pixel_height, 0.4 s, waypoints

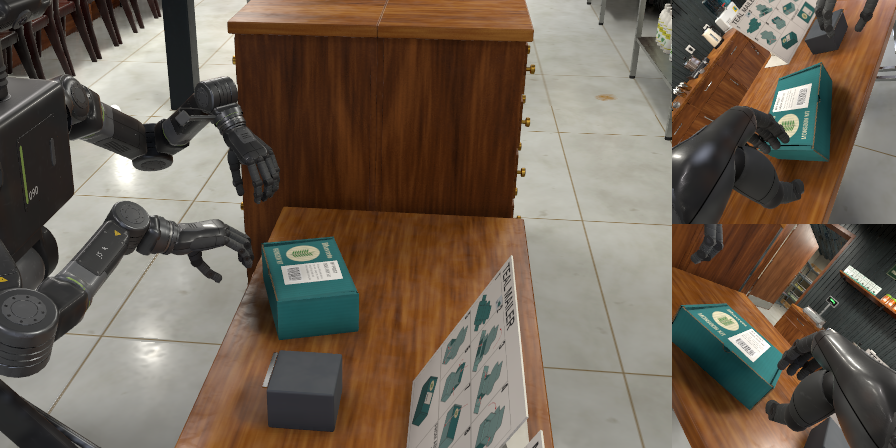R -199 770 1440, 43 88 19, 79 -47 39, 41, tips 15 19 124, 21 75 125, 4 75 125, -12 75 122, -27 78 110. L -185 746 1724, 6 100 -6, -67 9 73, 50, tips 15 -15 124, 21 -79 125, 4 -79 125, -12 -80 122, -27 -82 110. Base. Camera 929, 0 43 90, 100 0 0

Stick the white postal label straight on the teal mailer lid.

R227263173498496506508t500496500i500504500m500504500r500504500l500504500 L249192183500500500501t500500500i500501500m500499500r500500500l500500500 B500500500
